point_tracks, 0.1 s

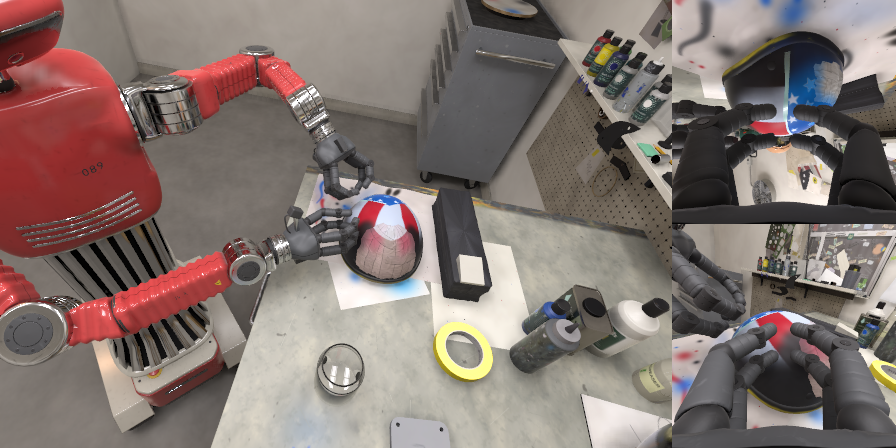R 30 1 737, 88 -30 36, 47 55 -69, 14, tips 18 -15 147, 18 15 146, -18 15 147, -18 -15 147. L 55 -73 806, 52 83 19, 72 -55 42, 16, tips 18 16 131, 18 -16 131, -18 -16 131, -18 16 131. Camera 659, 11 -64 -76
0: (298.1, 240.9, 0.694)
1: (345.0, 219.1, 0.749)
2: (352.8, 227.6, 0.726)
3: (0.018, -0.015, 0.147)
4: (0.018, 0.015, 0.146)
5: (-0.018, 0.015, 0.147)
6: (-0.018, -0.015, 0.147)
10: (331.7, 148.4, 0.783)
11: (363.2, 188.6, 0.813)
12: (352.8, 196.3, 0.798)
13: (0.018, 0.016, 0.131)
14: (0.018, -0.016, 0.131)
15: (-0.018, -0.016, 0.131)
16: (-0.018, 0.016, 0.131)

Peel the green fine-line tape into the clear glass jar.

0: (298.3, 243.4, 0.702)
1: (344.7, 221.6, 0.757)
2: (352.5, 230.2, 0.733)
10: (332.3, 152.2, 0.785)
11: (364.8, 191.2, 0.815)
12: (354.7, 199.2, 0.800)
13: (0.018, 0.017, 0.131)
14: (0.018, -0.015, 0.131)
